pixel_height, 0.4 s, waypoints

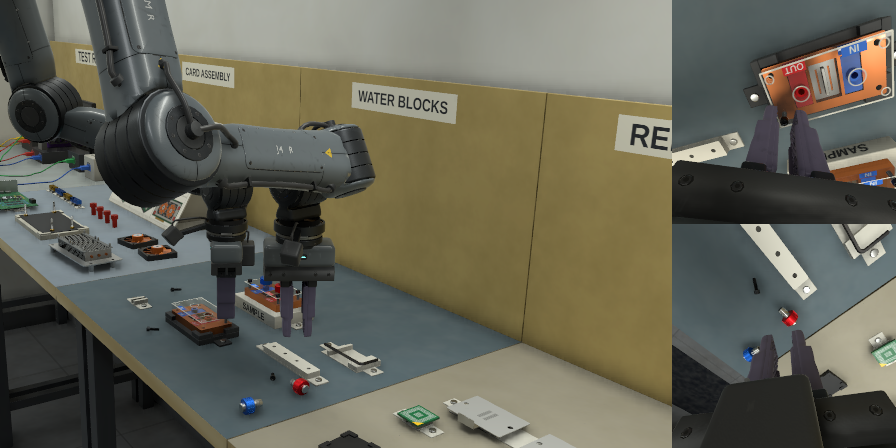R -41 403 993, 0 100 0, 99 0 12, 18. L -168 456 1187, -1 100 0, -16 0 99, 16. Base. Camera 505, 1 25 97, 100 -3 0

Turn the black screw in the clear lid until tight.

R296324101 L225307050500406500484 B500500500
